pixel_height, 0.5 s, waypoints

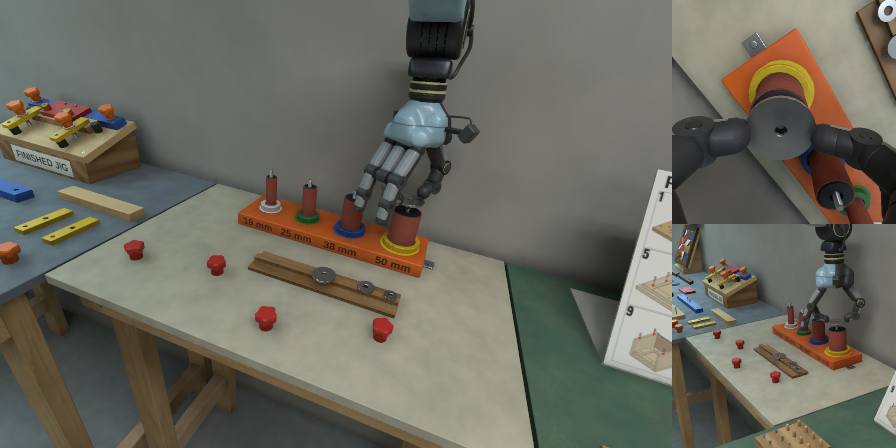R 169 252 571, 6 100 -7, -82 1 -57, 43, tips 0 -36 159, 30 95 176, 0 30 160, -30 95 176. Camera 384, 6 49 87, 99 -12 0

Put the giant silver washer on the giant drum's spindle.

R408204121500500500486t500508497i500500500m500488496r500500500
